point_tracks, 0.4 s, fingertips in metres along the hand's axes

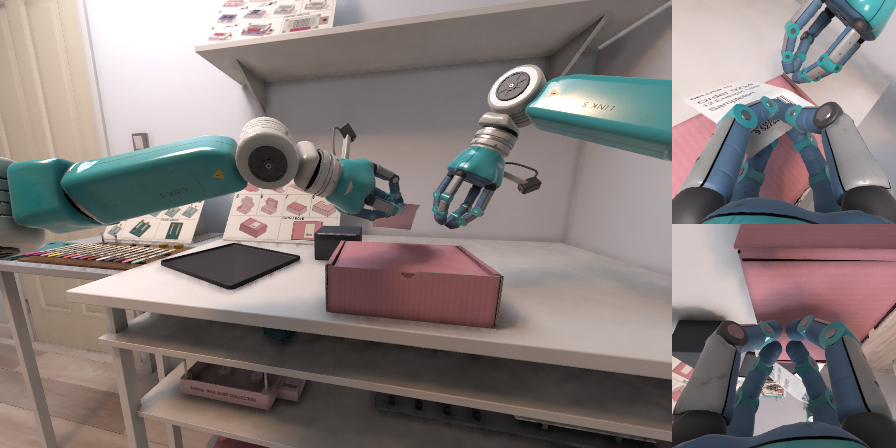R 200 -8 405, -40 88 26, -76 -17 -63, 10, tips 0 -11 123, 12 0 123, 0 12 123, -12 0 123. L 99 -33 370, 85 25 47, 44 -82 -37, 0, tips 0 4 121, 7 0 123, 0 -5 123, -8 0 120. Base. Head 9 10. Camera 994, 0 -99 -17
0: (483.8, 155.0, 0.374)
1: (449.3, 219.9, 0.414)
2: (441.8, 216.9, 0.396)
3 thumb: (0.000, -0.011, 0.123)
4 index: (0.012, 0.000, 0.123)
5 middle: (0.000, 0.012, 0.123)
6 ring: (-0.012, 0.000, 0.123)
10: (333.0, 178.4, 0.313)
11: (398.1, 198.0, 0.366)
12: (391.5, 208.3, 0.374)
13 thumb: (0.000, 0.004, 0.121)
14 index: (0.007, 0.000, 0.123)
15 middle: (0.000, -0.005, 0.123)
16 ring: (-0.008, 0.000, 0.120)
base: (0.000, 0.000, 0.000)
head: (0.154, 0.167)

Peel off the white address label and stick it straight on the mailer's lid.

0: (484.1, 159.0, 0.387)
1: (450.4, 221.8, 0.423)
2: (443.0, 218.2, 0.405)
10: (341.7, 179.0, 0.293)
11: (409.9, 199.1, 0.345)
12: (402.8, 210.0, 0.352)
13 thumb: (0.002, -0.013, 0.109)
14 index: (-0.022, 0.000, 0.099)
15 middle: (0.005, 0.025, 0.097)
16 ring: (0.003, 0.002, 0.113)
